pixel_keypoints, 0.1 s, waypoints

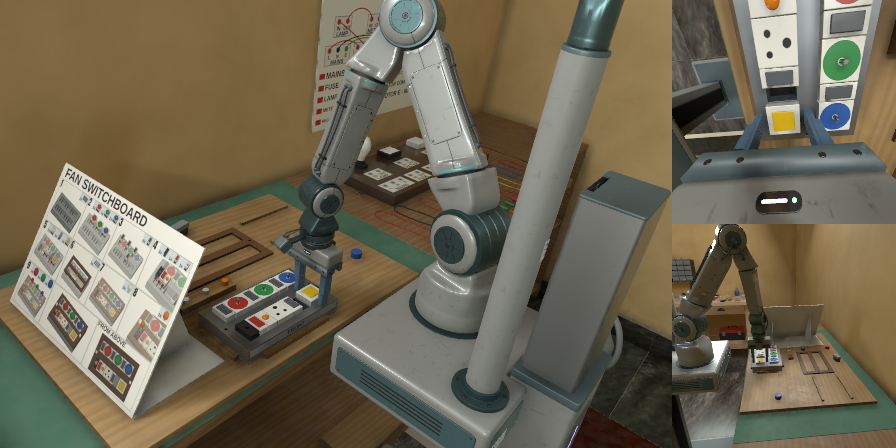R -52 141 1170, -11 87 48, -74 -39 55, 57. Base. Camera 1578, 10 -87 -48

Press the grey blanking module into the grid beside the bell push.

R479525500488610499461585499 B500500500
